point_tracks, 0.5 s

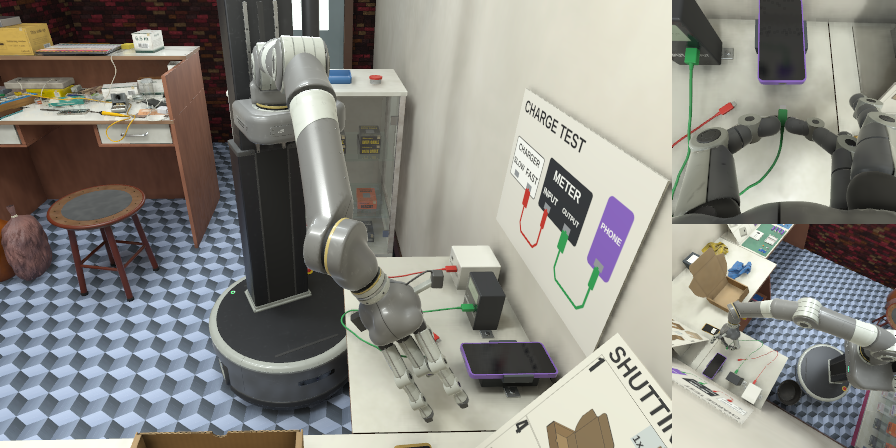R 165 228 757, 60 71 38, -4 50 -86, 5, tips 0 -17 158, 30 94 177, 0 11 161, -30 94 176. Base. Camera 644, 0 -85 -52
0: (393.0, 311.7, 0.711)
1: (429.9, 350.0, 0.768)
2: (432.0, 360.9, 0.747)
3: (0.000, -0.017, 0.158)
4: (0.030, 0.094, 0.177)
5: (0.000, 0.011, 0.161)
6: (-0.030, 0.094, 0.176)
base: (0.000, 0.000, 0.000)

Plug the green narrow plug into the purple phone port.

0: (405.9, 316.5, 0.711)
1: (441.7, 353.1, 0.770)
2: (444.4, 361.9, 0.753)
3: (0.000, -0.008, 0.153)
4: (0.030, 0.091, 0.178)
5: (0.000, 0.000, 0.154)
6: (-0.030, 0.091, 0.177)
